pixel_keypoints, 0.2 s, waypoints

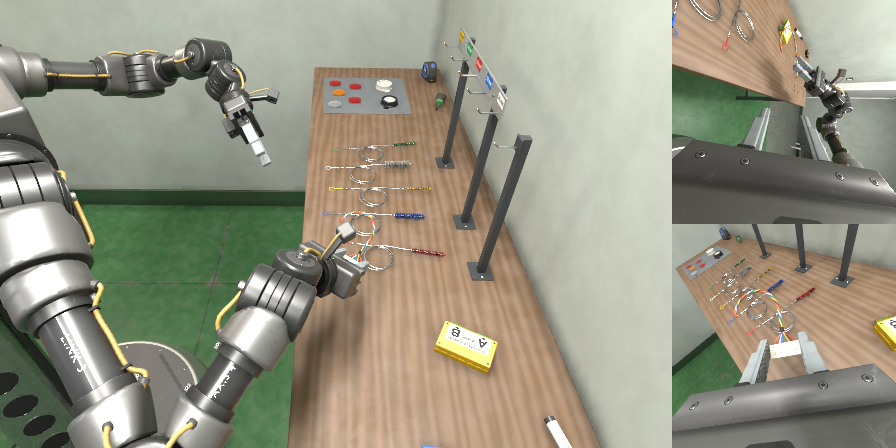R 29 68 826, 45 -7 89, 82 44 -38, 39. L -158 -146 950, 45 84 -30, -11 -29 -95, 40. Camera 1534, 2 -74 -67

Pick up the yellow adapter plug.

R483561512502536506511541526 L409343498429397497434416497
